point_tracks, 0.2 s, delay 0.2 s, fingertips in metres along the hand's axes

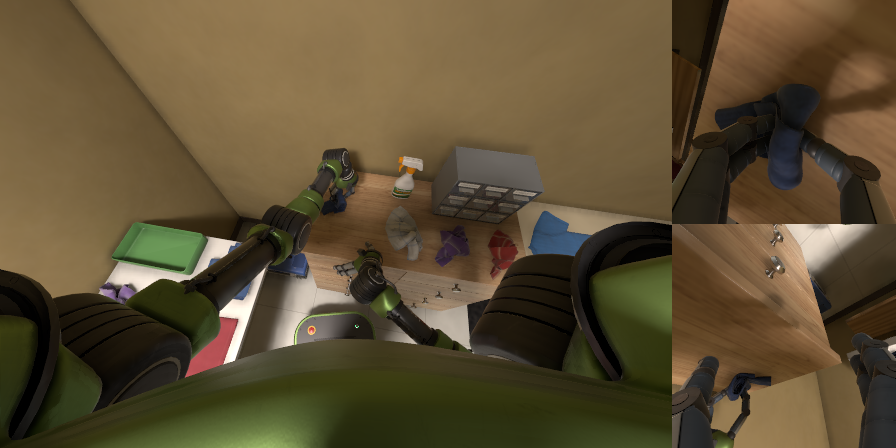R 63 120 811, -33 2 94, -75 60 -27, 126, tips 0 -75 145, 12 74 146, -12 74 147. L 15 -115 974, -23 50 84, 94 -9 32, 16, tips 0 17 145, 12 -15 147, -12 -16 147. Base. Camera 1015, 0 -46 -89
0: (367.7, 260.8, 0.697)
1: (366.8, 243.5, 0.831)
2: (337.1, 269.2, 0.791)
3 thumb: (0.000, -0.075, 0.145)
4 index: (0.012, 0.074, 0.146)
5 middle: (-0.012, 0.074, 0.147)
10: (346.1, 178.2, 0.874)
11: (342.3, 196.3, 0.980)
12: (334.6, 196.7, 0.968)
13 thumb: (0.000, 0.017, 0.145)
14 index: (0.012, -0.015, 0.147)
15 middle: (-0.012, -0.016, 0.147)
base: (0.000, 0.000, 0.000)

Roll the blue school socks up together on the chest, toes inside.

0: (367.7, 260.8, 0.697)
1: (366.7, 243.5, 0.831)
2: (337.1, 269.2, 0.791)
3 thumb: (0.000, -0.075, 0.146)
4 index: (0.012, 0.074, 0.147)
5 middle: (-0.012, 0.073, 0.147)
10: (345.1, 178.4, 0.873)
11: (341.6, 196.4, 0.979)
12: (334.4, 196.9, 0.969)
13 thumb: (0.000, 0.016, 0.146)
15 middle: (-0.012, -0.014, 0.146)
